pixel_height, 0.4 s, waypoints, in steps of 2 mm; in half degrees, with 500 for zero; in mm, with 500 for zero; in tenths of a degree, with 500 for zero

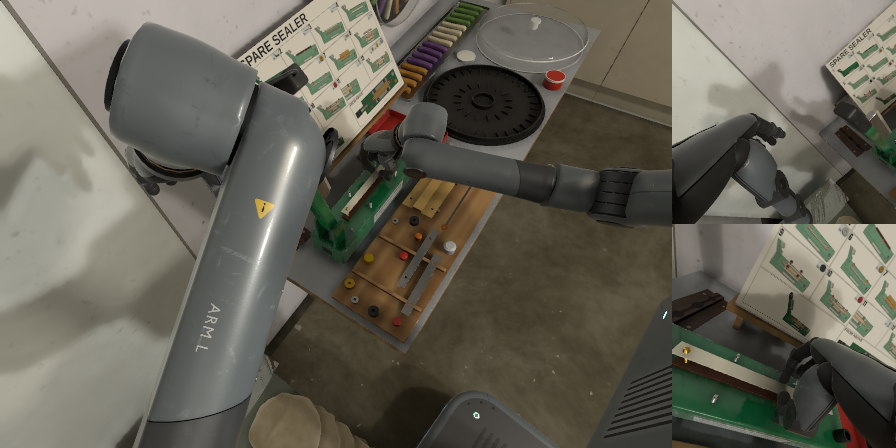R 46 724 627, -1 100 -3, -66 2 75, 3, tips 17 31 108, 25 56 109, 6 45 66, -13 42 58. L -172 348 281, 0 100 0, 74 0 -67, 96, tips 17 13 122, 29 -106 123, 6 -107 125, -18 -107 121. Base. Camera 1660, -6 83 56, 100 7 0

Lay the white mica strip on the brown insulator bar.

R376177459500500500497t501505498i500496498m500500500r500499501 L205193656 B500500500
